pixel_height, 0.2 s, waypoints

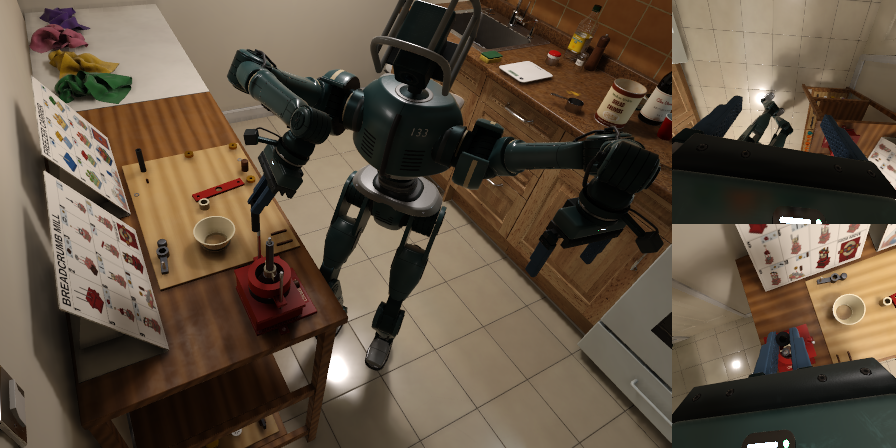R -102 640 682, -49 85 -18, -36 -2 93, 17. L 454 556 503, 1 100 0, -95 0 -32, 110. Base. Camera 989, 7 71 71, 99 -10 0

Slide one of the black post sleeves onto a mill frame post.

R272215355499492500483 L560261433
